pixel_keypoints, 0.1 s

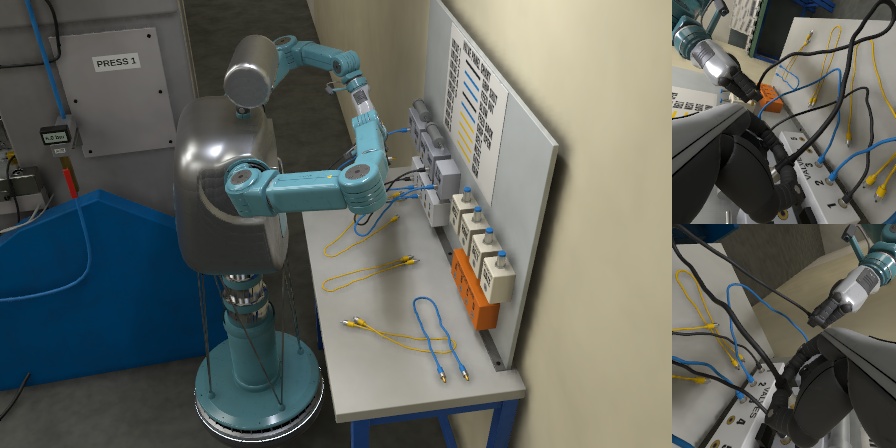R 147 -178 1843, 48 65 58, -14 -60 79, 2, tips 18 34 106, 20 58 108, 7 46 62. L 124 -287 1983, 48 66 58, -14 -60 79, 2, tips 18 -34 107, 19 -57 108, 7 -45 63. Base. Camera 1245, -2 -79 -61

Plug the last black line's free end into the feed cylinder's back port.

R538373482557422485555418481t501506498i501493496m500500500 L530325487547370485548373488t501490496i501509495m500500500 B500500500
